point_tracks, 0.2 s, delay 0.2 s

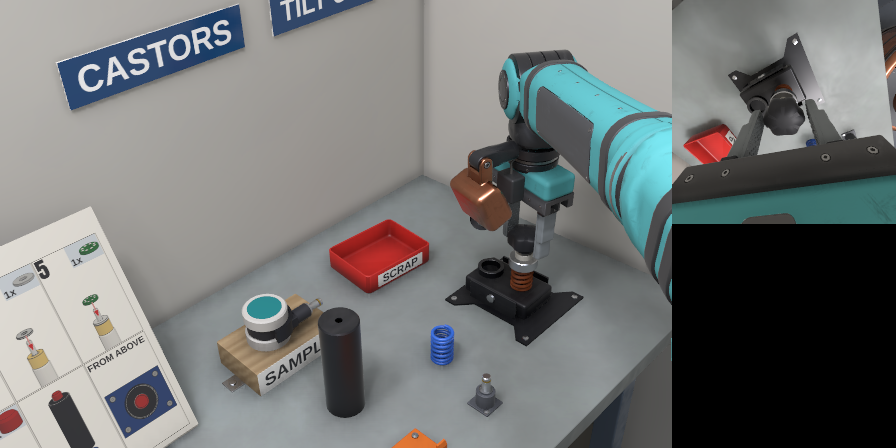R 262 19 1031, 7 83 55, 47 46 -75, 54. Camera 722, -7 -83 -56
0: (531.7, 160.4, 0.964)
1: (507.6, 224.4, 1.058)
2: (542.9, 250.0, 1.003)

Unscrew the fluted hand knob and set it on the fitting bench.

0: (531.9, 161.4, 0.964)
1: (533.4, 223.9, 1.056)
2: (515.3, 251.7, 1.005)
